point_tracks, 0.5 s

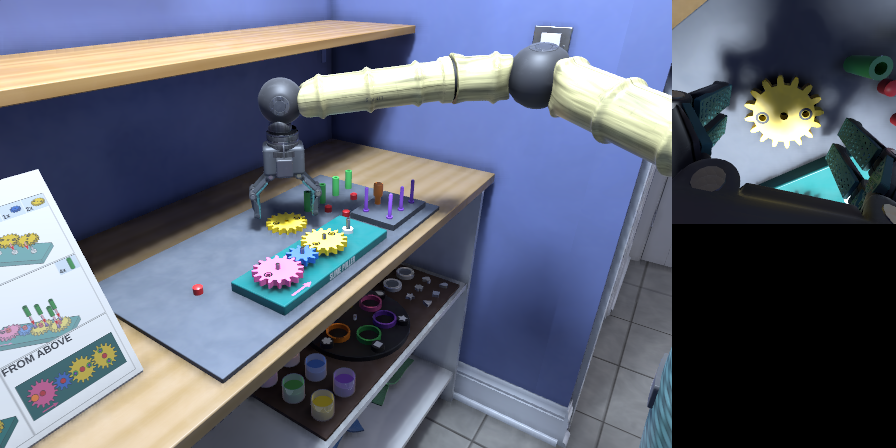R -105 -28 1040, 0 89 45, 99 -6 12, 106. Base. Camera 491, 0 -89 -45
0: (282.6, 155.7, 0.986)
1: (255.2, 211.6, 1.032)
2: (314.9, 208.2, 1.047)
base: (0.000, 0.000, 0.000)

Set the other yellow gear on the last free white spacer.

0: (283.3, 165.1, 0.995)
1: (255.9, 219.7, 1.042)
2: (315.0, 216.7, 1.057)
